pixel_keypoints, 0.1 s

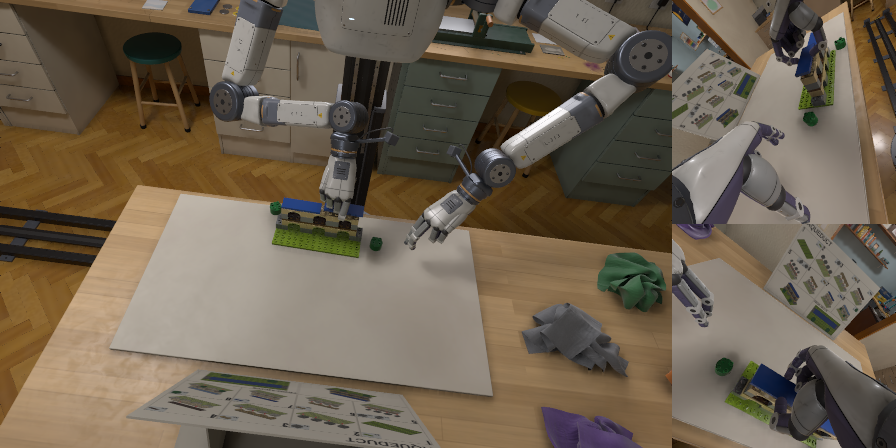R 17 -35 982, -5 59 80, -16 79 -59, 16, tips 17 25 107, 18 68 107, 6 44 64, -10 42 58, -21 41 53. L 229 26 991, -9 63 77, 86 -34 38, 96, tips 15 11 123, 23 -106 124, 6 -103 125, -10 -40 66, -21 -39 60. Base. Camera 851, 9 -62 -78

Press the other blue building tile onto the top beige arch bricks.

R509427500507472496505482505t500504499i501496499m500500500r500500500l501500500 Lt500501500i500500500m500496500r500500500l500500500 B500500500
